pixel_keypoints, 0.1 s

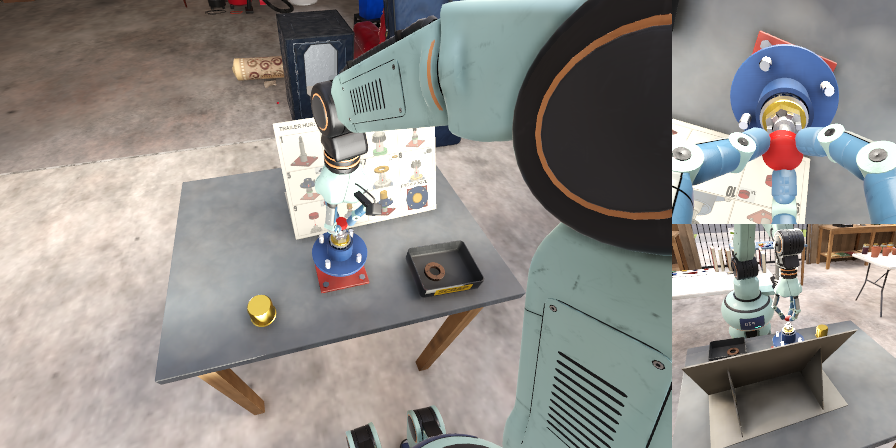R 10 -7 612, 0 63 77, -100 6 -6, 21, tips 0 -19 146, 16 8 146, -16 9 146. Base. Camera 650, 0 -64 -77

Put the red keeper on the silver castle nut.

R505436516510499513497501515t500521489i476485483m523484484 B500500500
